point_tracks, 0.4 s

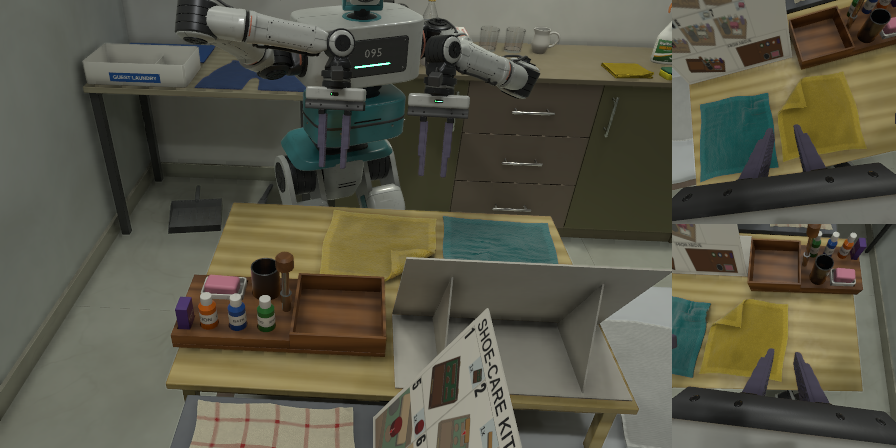R -8 -140 1318, -5 98 21, -99 -8 14, 36. L 214 -118 1288, -5 98 21, -99 -8 13, 37. Base. Camera 809, 2 -83 -56
0: (334.4, 107.6, 1.292)
1: (344.0, 162.2, 1.314)
2: (319.5, 160.5, 1.322)
10: (436.2, 115.1, 1.264)
11: (418.6, 169.0, 1.292)
12: (444.3, 170.8, 1.285)
base: (0.000, 0.000, 0.000)

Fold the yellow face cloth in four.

0: (333.9, 107.4, 1.293)
1: (343.5, 161.9, 1.315)
2: (319.1, 160.3, 1.323)
10: (436.1, 115.3, 1.263)
11: (418.3, 169.2, 1.292)
12: (444.0, 171.1, 1.284)
base: (0.000, 0.000, 0.037)
